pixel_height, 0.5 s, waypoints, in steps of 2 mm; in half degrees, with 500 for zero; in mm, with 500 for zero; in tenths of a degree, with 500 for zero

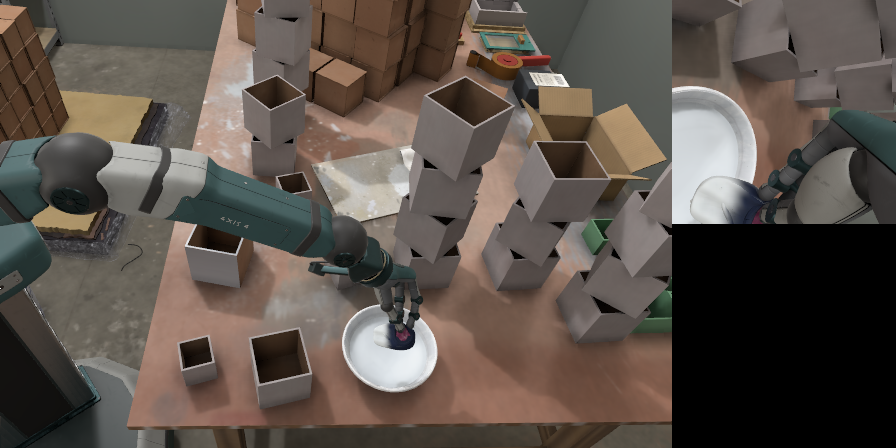R 181 766 468, 29 83 -47, 68 17 71, 0, tips 12 33 125, 23 45 124, 3 49 126. Base. Camera 1709, 6 74 67, 100 -8 0

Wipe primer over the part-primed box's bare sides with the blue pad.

Rt504520494i497492497m501493496 B500500500
